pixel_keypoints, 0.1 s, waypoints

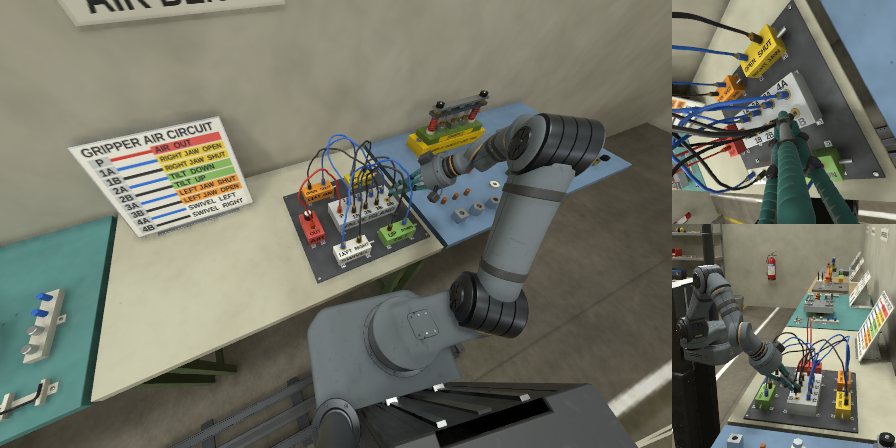R 213 -123 810, -57 20 80, 74 -29 60, 12. Base. Head -13 55. Camera 714, 0 -57 -82

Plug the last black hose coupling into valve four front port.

R586431503555449507558448498 B500500500 E501500
